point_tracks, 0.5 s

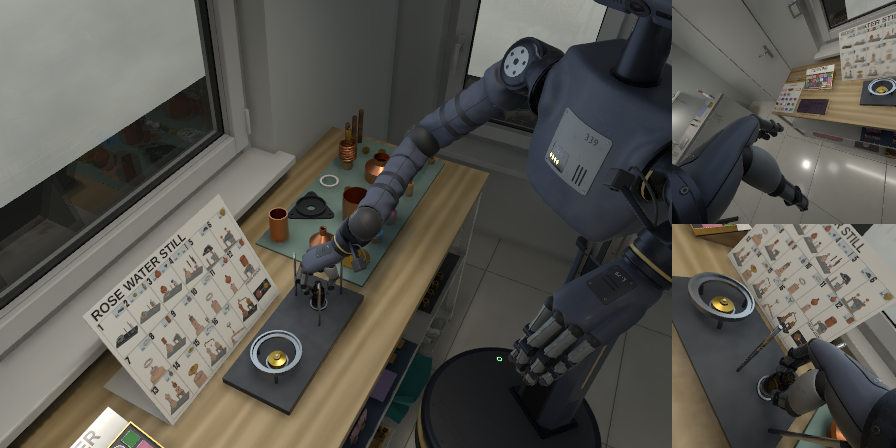R -43 157 1334, -1 75 66, -100 1 -3, 24, tips 15 26 124, 24 66 126, 6 65 125, -10 43 56, -22 42 51. L 272 147 679, -1 74 67, 94 -21 26, 96, tips 15 12 123, 21 -106 124, 4 -106 125, -13 -107 122, -28 -104 102. Base. Camera 1077, 2 -75 -66
0: (316.7, 252.6, 1.255)
1: (326.3, 288.7, 1.335)
2: (307.7, 288.9, 1.333)
3: (0.015, 0.026, 0.124)
4: (0.024, 0.066, 0.126)
5: (0.006, 0.065, 0.125)
6: (-0.010, 0.043, 0.056)
7: (-0.022, 0.042, 0.051)
10: (591.1, 276.6, 0.599)
11: (598.8, 331.5, 0.694)
12: (518.4, 357.2, 0.664)
13: (0.015, 0.012, 0.123)
14: (0.021, -0.106, 0.124)
15: (0.004, -0.106, 0.125)
16: (-0.013, -0.107, 0.122)
17: (-0.028, -0.104, 0.102)
base: (0.000, 0.000, 0.000)

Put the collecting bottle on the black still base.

0: (316.6, 252.7, 1.255)
1: (331.1, 288.7, 1.336)
2: (302.9, 289.1, 1.333)
3: (0.015, 0.013, 0.124)
4: (0.024, 0.080, 0.126)
5: (0.006, 0.080, 0.125)
6: (-0.010, 0.041, 0.058)
7: (-0.021, 0.040, 0.053)
10: (590.9, 276.6, 0.599)
11: (598.7, 331.5, 0.694)
12: (518.2, 357.2, 0.664)
